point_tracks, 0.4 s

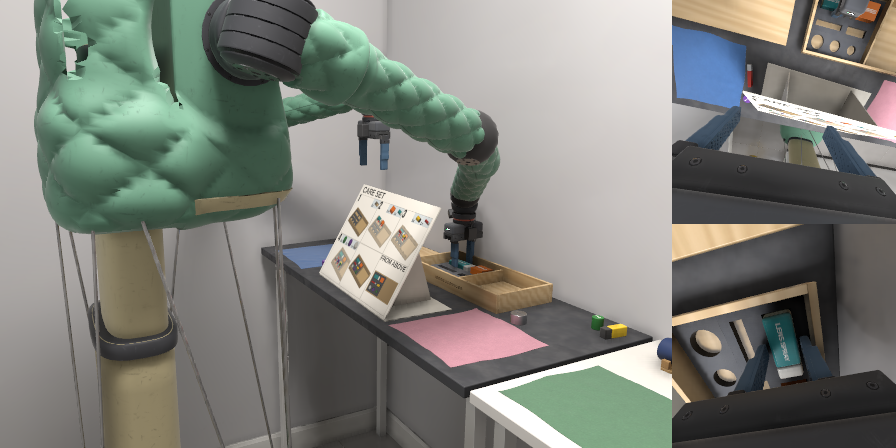R 379 113 1812, 0 97 22, 90 -10 43, 43. L 107 -174 1730, 1 98 21, 43 19 -88, 110. Base. Camera 537, -1 -98 -21
0: (462.7, 221.8, 1.785)
1: (452.5, 262.0, 1.798)
2: (469.3, 259.3, 1.825)
10: (372.6, 120.1, 1.704)
11: (383.7, 164.8, 1.673)
12: (361.7, 160.2, 1.787)
base: (0.000, 0.000, 0.000)

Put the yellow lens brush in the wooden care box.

0: (463.0, 219.7, 1.783)
1: (453.3, 259.9, 1.797)
2: (469.3, 257.3, 1.823)
10: (372.7, 120.1, 1.704)
11: (383.8, 164.8, 1.673)
12: (361.7, 160.2, 1.787)
